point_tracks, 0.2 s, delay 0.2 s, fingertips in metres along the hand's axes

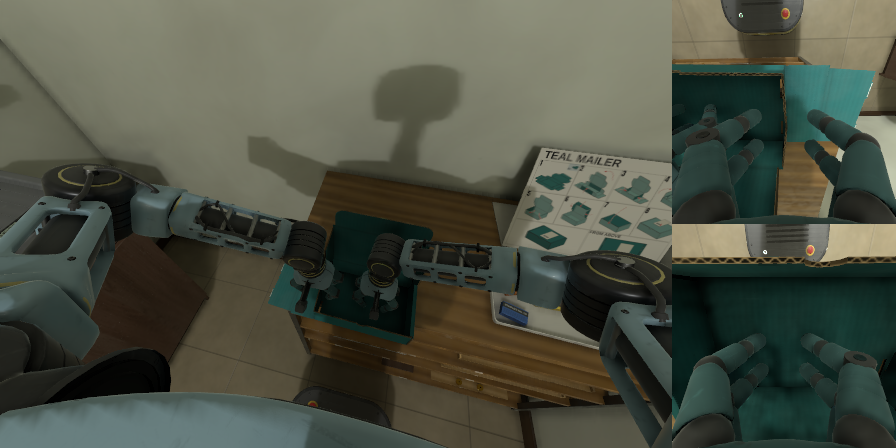R 101 198 667, 0 62 79, -97 -20 16, 34, tips 19 -26 131, 19 25 131, -19 25 131, -19 -26 131. L -43 152 626, 5 52 86, -96 -20 17, 46, tips 19 31 131, 19 -31 131, -19 -31 131, -19 31 131. Base. Camera 1545, 0 -61 -79
0: (379.4, 278.0, 0.573)
1: (383.6, 300.8, 0.663)
2: (363.1, 295.8, 0.672)
3 thumb: (0.019, -0.026, 0.131)
4 index: (0.019, 0.025, 0.131)
5 middle: (-0.019, 0.025, 0.131)
6 ring: (-0.019, -0.026, 0.131)
10: (311.7, 266.6, 0.523)
11: (305.1, 281.3, 0.631)
12: (330.6, 287.7, 0.620)
13 thumb: (0.019, 0.031, 0.131)
14 index: (0.019, -0.031, 0.131)
15 middle: (-0.019, -0.031, 0.131)
16 ring: (-0.019, 0.031, 0.131)
base: (0.000, 0.000, 0.000)

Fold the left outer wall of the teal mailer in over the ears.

0: (378.1, 282.7, 0.594)
1: (382.2, 303.8, 0.685)
2: (362.2, 298.8, 0.693)
3 thumb: (0.019, -0.025, 0.131)
6 ring: (-0.019, -0.026, 0.130)
10: (310.7, 265.3, 0.516)
11: (304.0, 280.7, 0.624)
12: (329.7, 287.3, 0.613)
